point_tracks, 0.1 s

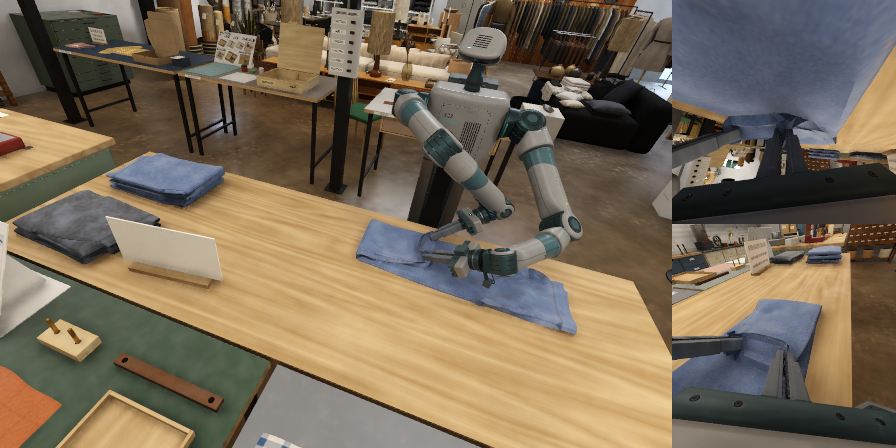R 367 46 1229, -89 41 20, 1 -43 91, 5. L 323 110 1142, -62 0 78, -63 59 -50, 8. Base. Camera 1617, 8 -79 -61
0: (462.9, 222.1, 1.204)
1: (433.0, 236.7, 1.217)
2: (431.3, 233.6, 1.240)
10: (458.2, 257.3, 1.048)
11: (424.8, 256.9, 1.135)
12: (428.8, 251.7, 1.149)
base: (0.000, 0.000, 0.000)

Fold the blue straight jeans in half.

0: (463.5, 221.7, 1.205)
1: (434.6, 237.9, 1.208)
2: (431.2, 231.8, 1.253)
10: (458.9, 257.9, 1.046)
11: (423.3, 260.1, 1.125)
12: (431.0, 249.9, 1.153)
